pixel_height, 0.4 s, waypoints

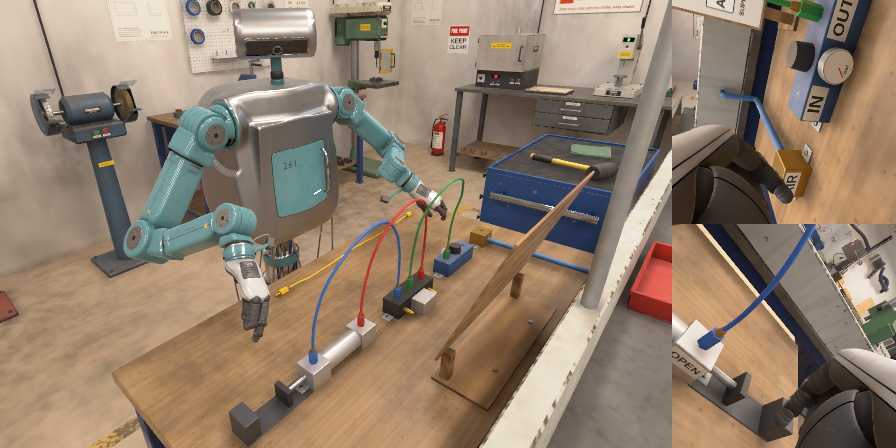R -178 537 637, -14 96 -24, 52 -13 -84, 18, tips 16 24 124, 15 71 125, 6 43 74. L 317 568 1219, 42 81 41, -74 4 68, 18, tips 15 -24 124, 15 -71 125, 6 -43 74. Base. Camera 653, -1 44 90, 100 2 0

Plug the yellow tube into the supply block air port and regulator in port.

R220342080477479539501t501500500i500500500m500500500 L435215084500500500499t500500500i500500500m500500500 B500500500
